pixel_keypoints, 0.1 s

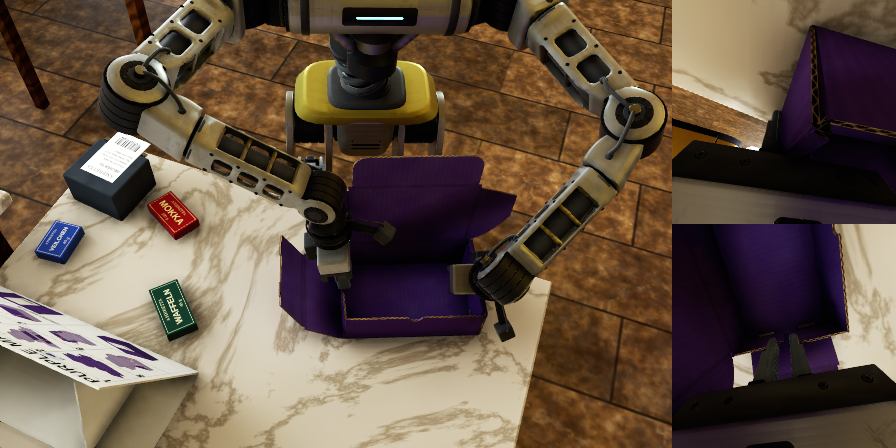R 12 87 1078, 16 60 79, 3 79 -61, 16. L 236 97 1138, -3 9 100, -100 2 -4, 10. Base. Camera 987, 2 -61 -80

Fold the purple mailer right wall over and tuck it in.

R495515501506562502507593500 L649590516625588514638587514 B500500500
